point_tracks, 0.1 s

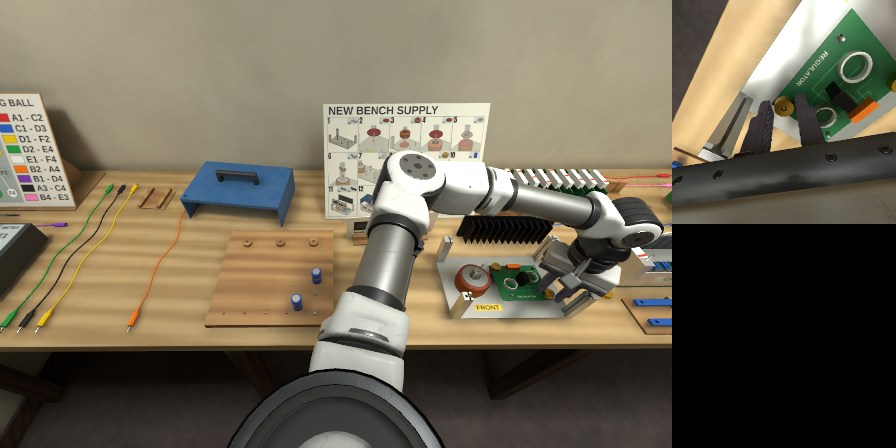R 465 147 634, 0 67 74, -79 -46 41, 26. Base. Head 0 48. Camera 609, 0 -67 -74
0: (584.8, 259.1, 0.545)
1: (561.4, 296.9, 0.625)
2: (538.5, 285.2, 0.644)
base: (0.000, 0.000, 0.000)
head: (-0.001, 0.839)

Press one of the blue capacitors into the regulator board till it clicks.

0: (586.1, 257.8, 0.542)
1: (564.4, 296.9, 0.621)
2: (537.7, 283.4, 0.642)
